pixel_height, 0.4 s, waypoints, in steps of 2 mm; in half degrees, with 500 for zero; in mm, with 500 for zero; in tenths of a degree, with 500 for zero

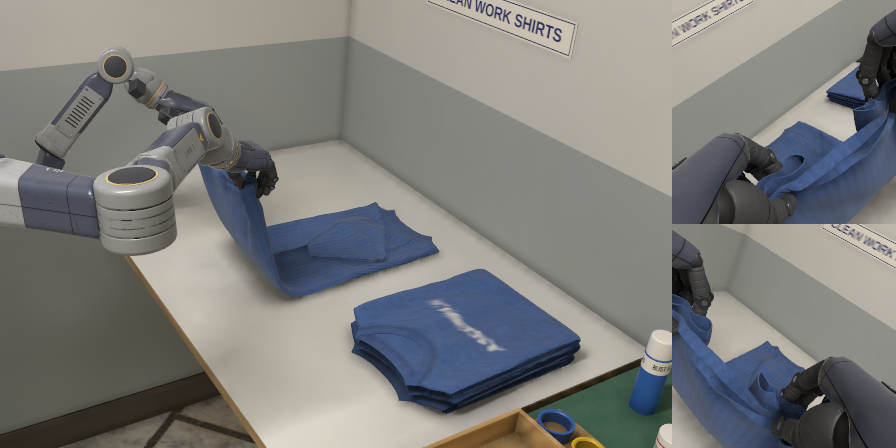R -124 650 1319, 0 95 30, 63 -23 74, 1, tips 16 50 123, 22 65 125, 5 66 125, -12 57 121, -27 62 109. L -214 649 1464, 28 95 -12, -93 24 -26, 1, tips 16 -50 122, 21 -66 125, 4 -65 124, -12 -58 120, -28 -62 110. Base. Camera 1692, 3 47 88, 100 -7 0

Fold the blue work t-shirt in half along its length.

R243188521501500499499t505533480i498478492m500488495r500499500l500500500 L204153521500500500499t505470481i499522492m500508497r500501500l500500500 B580501501
